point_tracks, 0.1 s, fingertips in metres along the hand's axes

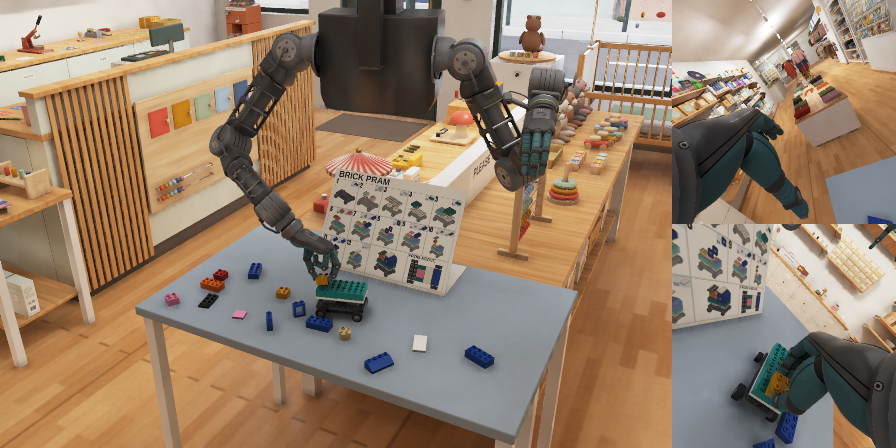R -33 137 1732, 13 95 29, 96 -5 -27, 26, tips 15 25 124, 23 65 125, 6 66 125, -10 42 56. L 410 -115 1390, -9 99 10, 29 -7 95, 96, tips 15 12 123, 21 -106 124, 4 -106 125, -13 -107 122. Base. Camera 959, -2 -91 -42
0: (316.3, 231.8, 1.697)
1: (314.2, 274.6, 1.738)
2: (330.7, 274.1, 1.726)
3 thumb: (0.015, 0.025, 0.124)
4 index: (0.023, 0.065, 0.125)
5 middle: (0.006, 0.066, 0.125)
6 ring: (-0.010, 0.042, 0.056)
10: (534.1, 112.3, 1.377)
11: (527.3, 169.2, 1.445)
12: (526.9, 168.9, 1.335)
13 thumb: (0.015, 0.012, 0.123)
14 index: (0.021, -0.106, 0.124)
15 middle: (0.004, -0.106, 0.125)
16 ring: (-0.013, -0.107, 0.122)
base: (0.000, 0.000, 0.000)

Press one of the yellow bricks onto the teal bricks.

0: (316.7, 232.0, 1.695)
1: (317.2, 274.8, 1.735)
2: (328.4, 274.5, 1.726)
3 thumb: (0.018, 0.053, 0.114)
4 index: (0.022, 0.050, 0.121)
5 middle: (0.006, 0.054, 0.120)
10: (534.1, 112.2, 1.377)
11: (527.3, 169.1, 1.445)
12: (526.9, 168.8, 1.335)
